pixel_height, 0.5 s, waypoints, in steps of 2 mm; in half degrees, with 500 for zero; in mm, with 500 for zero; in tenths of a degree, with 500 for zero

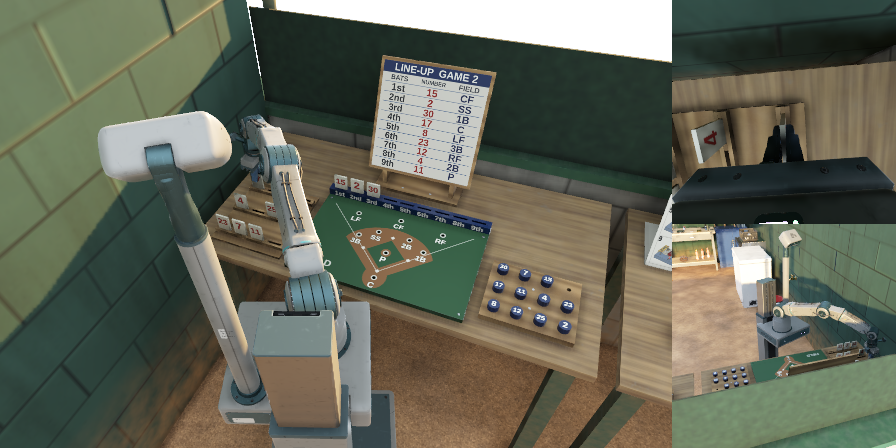R -347 1119 1348, -13 99 6, 40 0 92, 5. Base. Camera 1990, -4 71 70, 100 5 0

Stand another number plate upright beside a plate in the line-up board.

R259158482499500499495 B500500500
